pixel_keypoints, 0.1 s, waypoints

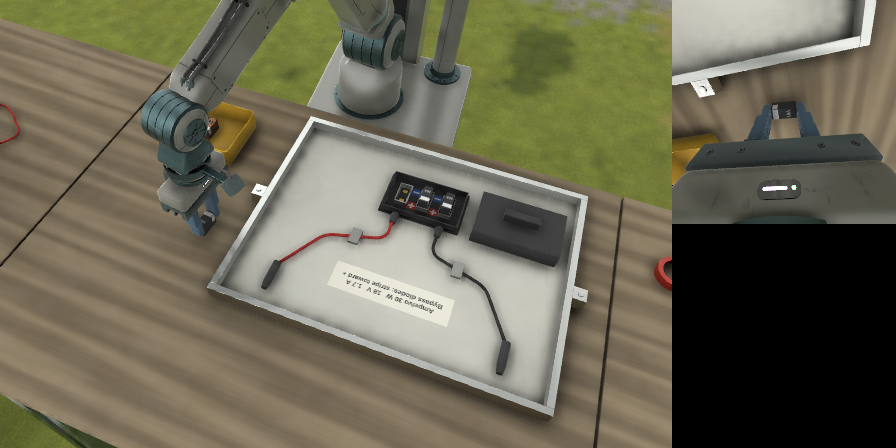R -221 -8 930, -1 59 81, -46 72 -53, 35. Camera 782, 2 -59 -81

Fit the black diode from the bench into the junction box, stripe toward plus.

R353412487376471485359497491
